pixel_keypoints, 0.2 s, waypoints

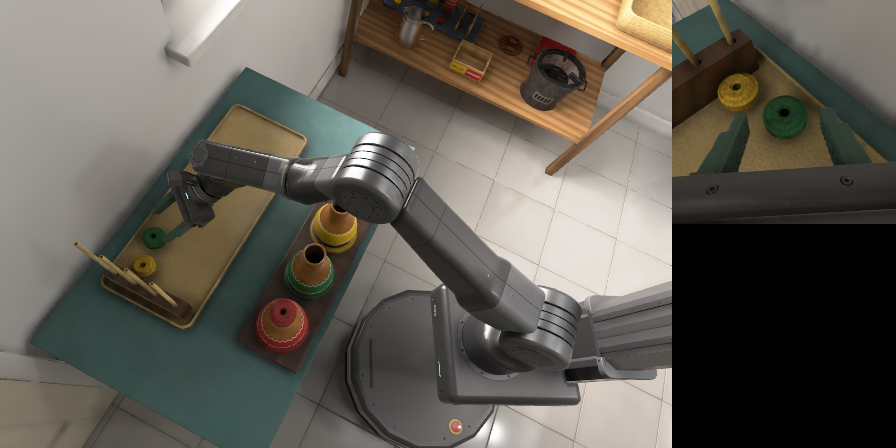R -383 -1 943, -78 52 34, -44 -85 30, 63. Base. Camera 991, 13 -38 -91

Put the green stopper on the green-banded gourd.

R359465519329532518318485518 B500500500
